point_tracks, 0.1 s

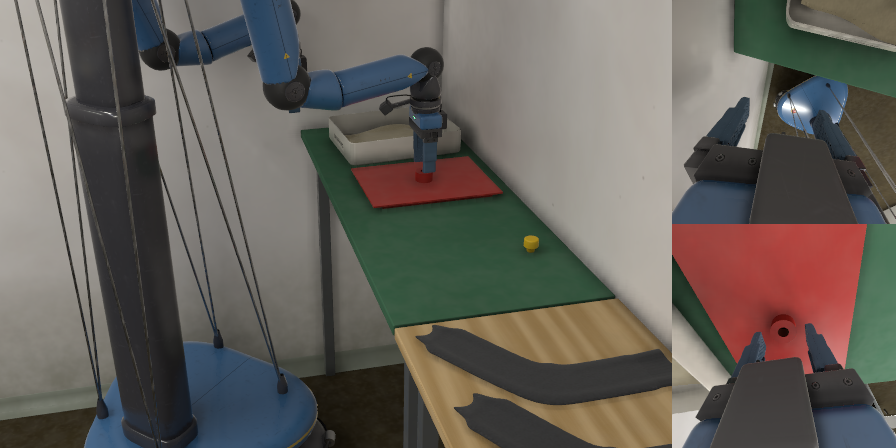R 201 -141 1836, 3 90 44, 20 43 -88, 58. L -118 -312 2070, 3 90 44, 26 42 -87, 94. Base. Camera 744, -3 -90 -44
0: (424.5, 110.0, 1.784)
1: (418.6, 154.6, 1.871)
2: (428.8, 167.0, 1.802)
10: (286.4, 54.5, 2.017)
11: (293.8, 107.5, 2.021)
12: (284.3, 94.6, 2.119)
base: (0.000, 0.000, 0.000)

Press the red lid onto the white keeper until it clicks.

0: (424.3, 109.8, 1.783)
1: (418.5, 154.5, 1.871)
2: (428.6, 166.8, 1.802)
10: (286.3, 54.5, 2.016)
11: (293.7, 107.5, 2.020)
12: (284.2, 94.5, 2.119)
